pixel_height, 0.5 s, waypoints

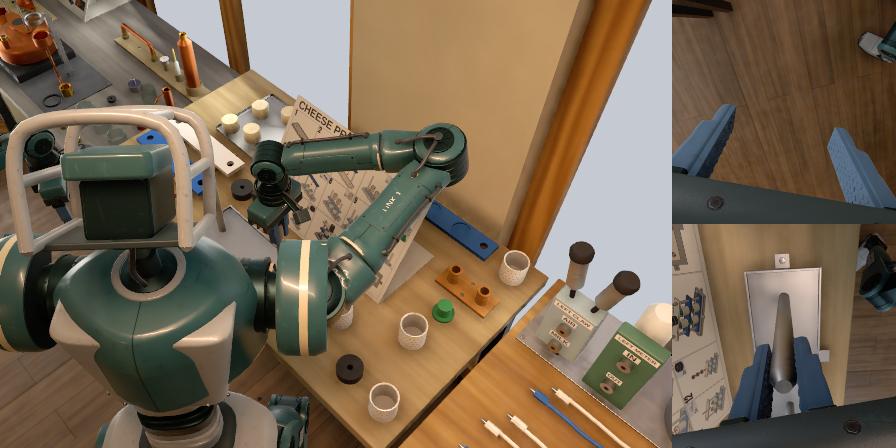R -116 1006 770, 1 100 -1, -58 0 -81, 18. L -591 1060 885, 0 100 -1, 29 -1 -96, 76. Base. Camera 1213, 0 78 62, 100 0 0

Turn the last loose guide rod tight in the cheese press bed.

R278233208500624499482 L068207153500500500500
